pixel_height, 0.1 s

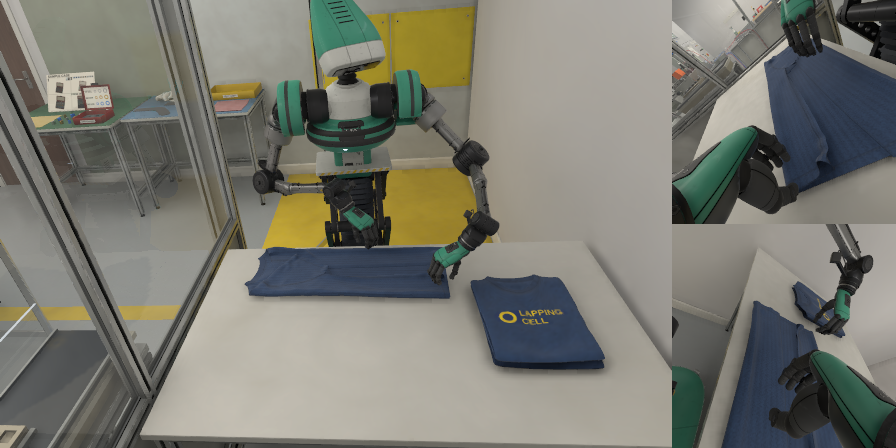R 27 899 1311, -2 100 -4, 87 0 -49, 34, tips 15 23 124, 21 72 125, 4 72 125, -13 73 121, -27 75 109. L 266 914 1107, 0 100 -1, 100 0 3, 30, tips 15 -24 124, 21 -70 125, 4 -69 125, -13 -70 121, -28 -72 109. Base. Camera 977, -4 53 85, 100 8 0

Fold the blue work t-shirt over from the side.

R376239080502492499501t500499500i500499500m500500500r500499500l500500500 L444276060500500500499t500500500i500500500m500500500r500500500l500500500 B500500500
